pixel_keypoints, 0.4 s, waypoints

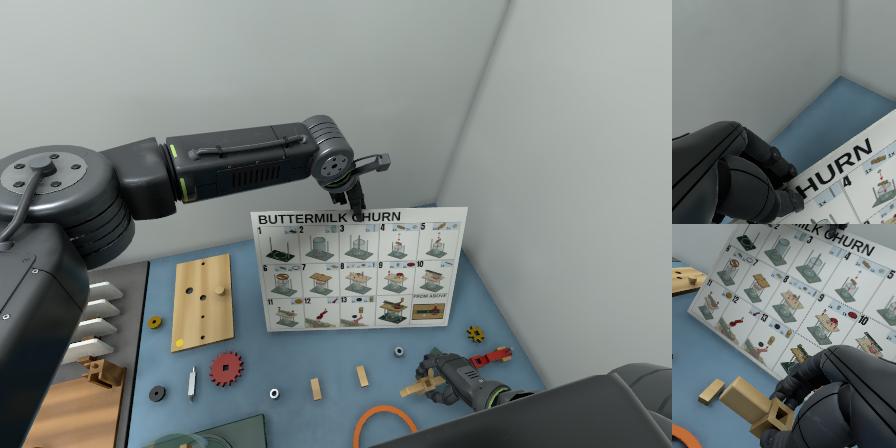R 163 287 571, -36 58 73, -26 -82 52, 18, tips 12 23 104, 20 53 105, 6 54 105, -9 36 47, -18 35 43. L 44 -19 617, 27 81 52, -3 54 -84, 0, tips 13 -33 105, 21 -45 106, 4 -44 104, -8 -36 47, -18 -35 42. Base. Camera 737, 0 -62 -79

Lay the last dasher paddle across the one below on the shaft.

R634712500592746506587726493t500513496i500495498m500494498r500499500l500500500 L505395548521483532520476532t500499500i500500499m500500500r500501501l500500500 B500500500
